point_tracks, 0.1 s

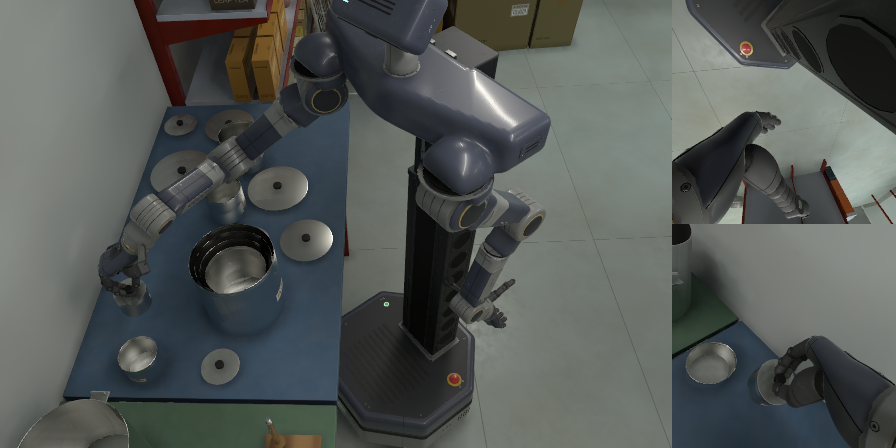R -471 144 1284, 4 64 77, -99 15 -8, 11, tips 16 34 125, 24 59 125, 6 60 124, -10 43 56, -22 42 51. L 481 209 1614, 81 -35 46, 9 -72 -69, 96, tips 15 21 118, 21 -115 119, 4 -115 120, -13 -116 117, -28 -113 96. Base. Camera 2051, -7 -64 -77
0: (108.9, 254.9, 1.192)
1: (133.9, 285.5, 1.285)
2: (120.0, 287.7, 1.282)
3: (0.016, 0.034, 0.125)
4: (0.024, 0.059, 0.125)
5: (0.006, 0.060, 0.124)
6: (-0.010, 0.043, 0.056)
7: (-0.022, 0.042, 0.051)
10: (474.6, 314.3, 1.558)
11: (510.2, 283.2, 1.573)
12: (498.3, 308.8, 1.654)
13: (0.015, 0.021, 0.118)
14: (0.021, -0.115, 0.119)
15: (0.004, -0.115, 0.120)
16: (-0.013, -0.116, 0.117)
17: (-0.028, -0.113, 0.096)
base: (0.000, 0.000, 0.000)

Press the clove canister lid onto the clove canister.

0: (108.4, 263.6, 1.182)
1: (131.2, 294.3, 1.274)
2: (122.2, 295.5, 1.273)
3: (0.016, 0.047, 0.120)
4: (0.023, 0.053, 0.123)
5: (0.006, 0.053, 0.121)
6: (-0.011, 0.043, 0.055)
10: (474.7, 314.3, 1.558)
11: (510.3, 283.3, 1.573)
12: (498.3, 308.9, 1.654)
15: (0.004, -0.116, 0.121)
16: (-0.013, -0.115, 0.116)
